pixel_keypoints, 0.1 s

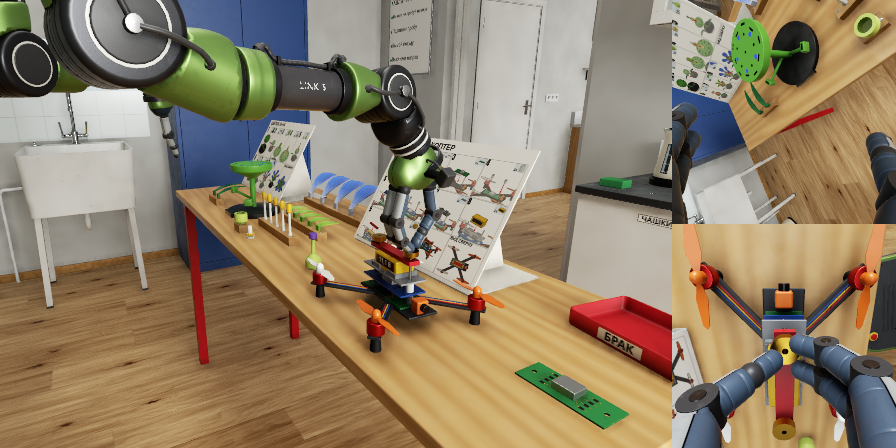R 121 26 728, -1 96 27, -86 13 -50, 5, tips 0 -9 145, 12 13 147, -12 12 147. L -390 -248 1177, 22 48 85, -21 87 -44, 126, tips 0 75 145, 12 -74 147, -12 -74 147. Base. Camera 1148, -1 -96 -27

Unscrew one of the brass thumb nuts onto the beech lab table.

R578415500582524501567528498t500494501i500501500m500503500 L325307500340390500360325500 B500500500
